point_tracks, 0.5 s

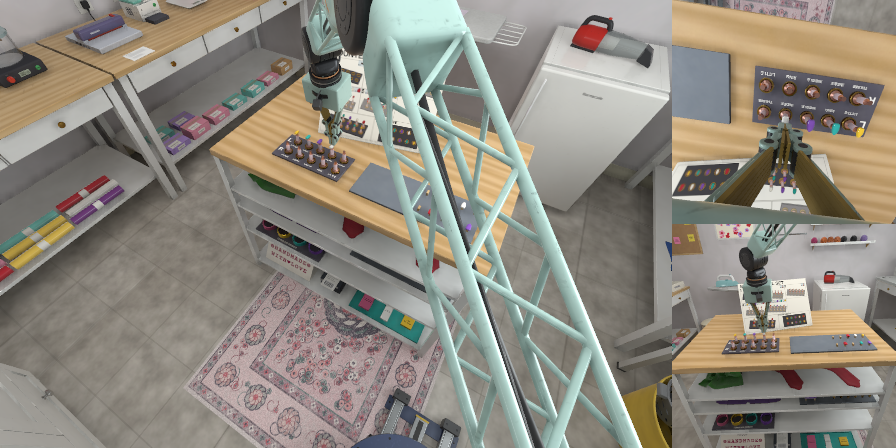R -8 -298 1091, 8 48 88, -86 -41 30, 0. Camera 778, 0 -60 -80
0: (329.3, 109.4, 0.986)
1: (335.2, 137.8, 1.088)
2: (330.3, 135.9, 1.094)

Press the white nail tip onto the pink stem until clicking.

0: (329.4, 111.9, 0.994)
1: (335.4, 139.8, 1.096)
2: (330.4, 137.9, 1.102)
